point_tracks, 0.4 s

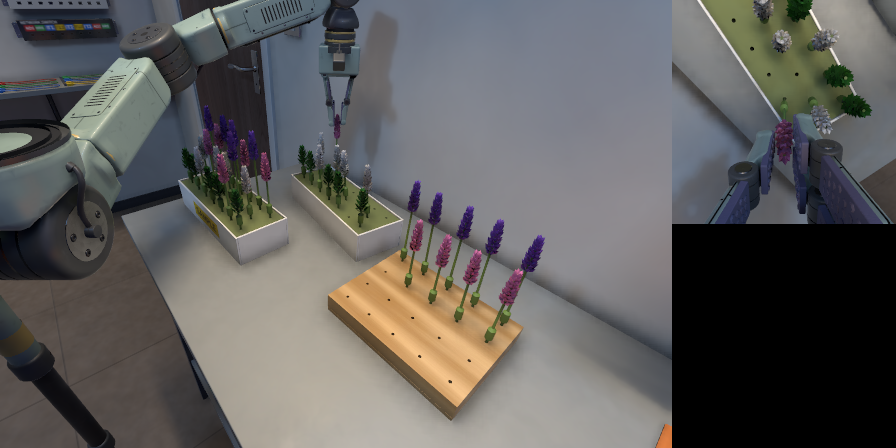R 4 -249 782, -3 82 56, -100 -4 1, 13. Base. Camera 461, 2 -82 -56
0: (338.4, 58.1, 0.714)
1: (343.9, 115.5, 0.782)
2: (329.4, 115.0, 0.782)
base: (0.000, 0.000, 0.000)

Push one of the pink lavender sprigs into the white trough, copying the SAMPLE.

0: (338.2, 66.8, 0.724)
1: (342.9, 122.8, 0.791)
2: (330.1, 122.3, 0.792)
